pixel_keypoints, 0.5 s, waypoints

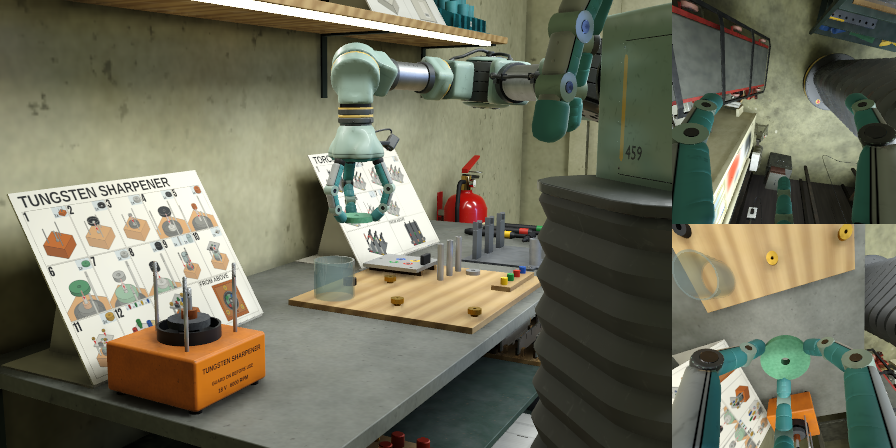R 35 -20 1329, 1 99 17, 23 16 -96, 50, tips 0 -32 146, 29 16 146, -29 16 146. L 179 -66 472, 1 99 16, -17 -16 97, 142, tips 0 82 147, 71 -41 147, -71 -41 147. Base. Camera 397, 0 -99 -16

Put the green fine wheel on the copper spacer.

R430384368429499367435508372t500512496i484491494m516491494 L803091498730333499868342499 B500500500
